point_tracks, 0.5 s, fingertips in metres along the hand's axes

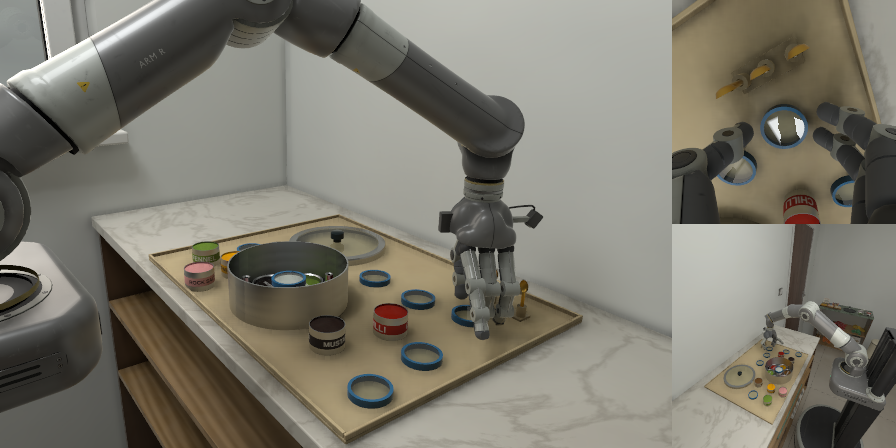R 224 125 892, -2 95 31, 11 31 -94, 68, tips 0 -47 176, 30 44 178, 0 44 178, -30 124 157. Base. Camera 1300, 1 -95 -32
0: (477.9, 229.8, 0.855)
1: (461.8, 287.2, 0.934)
2: (480.4, 311.1, 0.851)
3 thumb: (0.000, -0.047, 0.176)
4 index: (0.030, 0.044, 0.178)
5 middle: (0.000, 0.044, 0.178)
6 ring: (-0.030, 0.124, 0.157)
base: (0.000, 0.000, 0.000)

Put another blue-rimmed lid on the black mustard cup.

0: (477.2, 237.1, 0.859)
1: (462.8, 295.6, 0.930)
2: (478.1, 315.7, 0.862)
3 thumb: (0.000, -0.039, 0.176)
4 index: (0.030, 0.036, 0.178)
5 middle: (0.000, 0.036, 0.178)
6 ring: (-0.030, 0.124, 0.156)
